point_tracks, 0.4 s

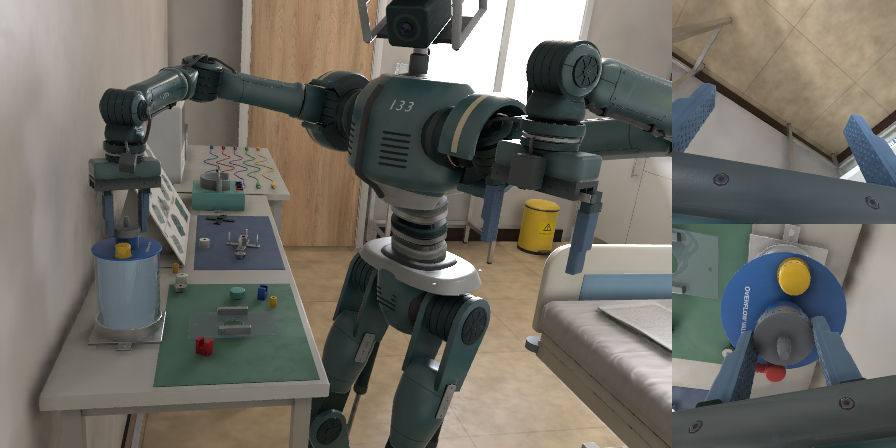R -373 4 1035, -8 95 29, -82 10 -57, 46. L 234 27 702, -8 95 29, 61 28 -74, 110. Base. Camera 544, 8 -95 -30
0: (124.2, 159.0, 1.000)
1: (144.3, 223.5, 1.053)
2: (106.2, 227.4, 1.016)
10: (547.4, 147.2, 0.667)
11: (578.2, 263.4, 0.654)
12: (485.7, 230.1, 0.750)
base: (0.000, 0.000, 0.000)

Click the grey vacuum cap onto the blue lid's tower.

0: (124.0, 157.3, 0.999)
1: (147.9, 221.3, 1.057)
2: (103.0, 226.2, 1.012)
10: (547.6, 146.8, 0.667)
11: (578.3, 263.0, 0.654)
12: (485.9, 229.7, 0.751)
